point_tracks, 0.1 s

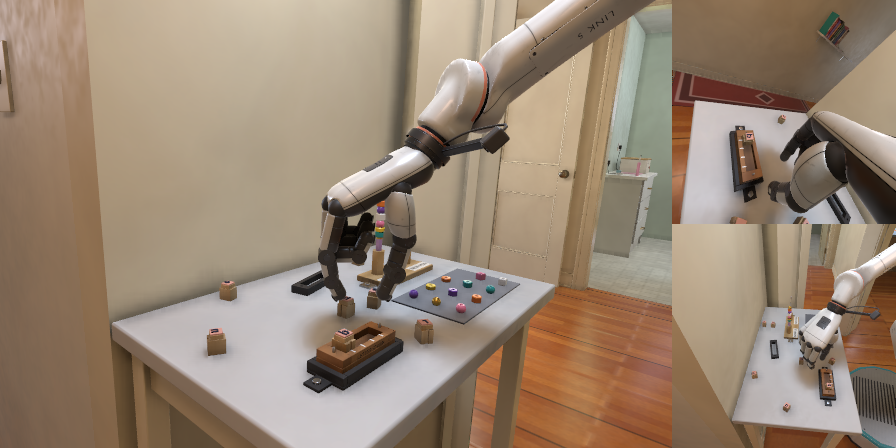R 35 85 592, -5 98 20, -99 -2 -14, 23, tips 21 35 177, 22 98 178, 9 62 105, -14 57 94, -30 55 84. Camera 277, 3 -98 -21
0: (366.6, 197.7, 0.568)
1: (376.3, 285.6, 0.595)
2: (345.0, 285.5, 0.589)
3: (0.021, 0.035, 0.177)
4: (0.022, 0.098, 0.178)
5: (0.009, 0.062, 0.105)
6: (-0.014, 0.057, 0.094)
7: (-0.030, 0.055, 0.084)

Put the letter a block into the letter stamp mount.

0: (370.4, 195.9, 0.593)
1: (378.2, 279.6, 0.623)
2: (350.4, 281.5, 0.608)
4: (0.021, 0.096, 0.178)
